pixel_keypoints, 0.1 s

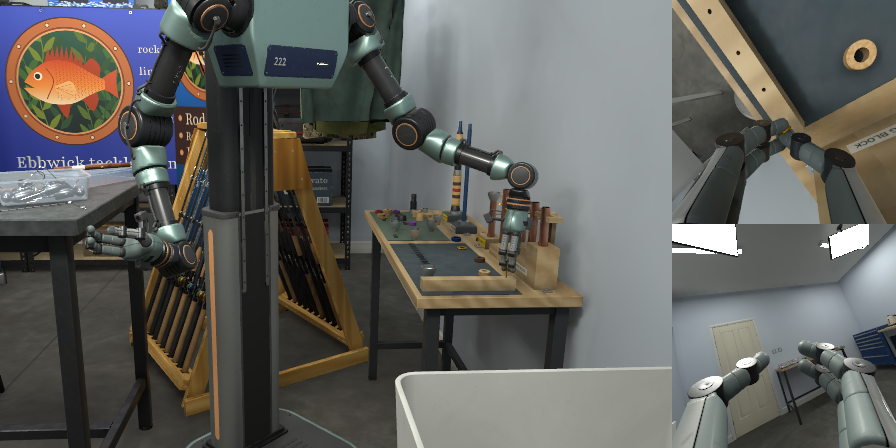R -442 19 1101, -34 -26 -90, -93 20 30, 31, tips 0 -25 145, 12 23 147, -12 23 147. L 449 109 1500, -12 99 11, 54 -3 84, 0, tips 0 3 143, 12 -3 145, -12 -4 145. Base. Camera 496, 1 -97 -22

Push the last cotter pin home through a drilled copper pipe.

R309535500280509499257517501i500500500m500500500 L679484497t500494497i500505498m500505498
